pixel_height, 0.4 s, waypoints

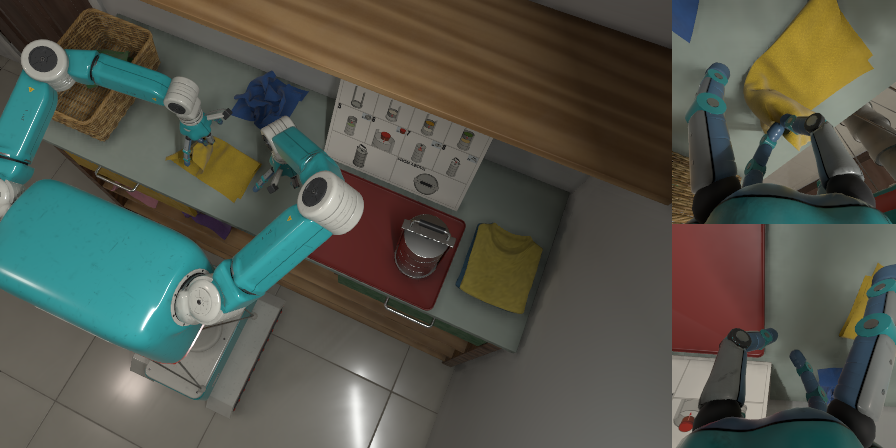R -127 1201 573, 1 100 0, -43 0 90, 24, tips 0 -19 123, 96 0 108, 0 19 123, -96 0 108. L -370 1222 689, -1 100 -1, 86 0 -51, 0, tips 0 4 121, 75 0 122, 0 -9 121, -76 0 122. Base. Camera 1330, 0 94 34, 100 0 0

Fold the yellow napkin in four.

R289175129500500500499i500500500m500500500r500500500 L203141108t500478482i500500500m500532472r499500500
